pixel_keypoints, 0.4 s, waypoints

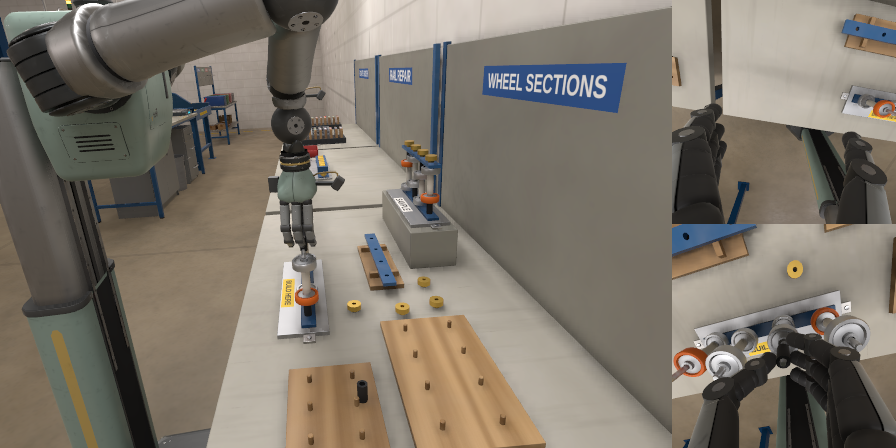R -70 27 881, 6 93 35, -10 36 -93, 13, tips 0 -17 145, 23 12 146, 0 14 147, -23 13 147. L -118 -252 1233, 5 94 35, 18 34 -93, 126, tips 0 76 145, 23 -74 147, 0 -74 147, -23 -74 147. Base. Camera 488, -5 -94 -35

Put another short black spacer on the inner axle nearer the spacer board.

R461445507468523503465531510t500502500i500500500m500498499r500500500 L456307500462376500457365500 B500500500
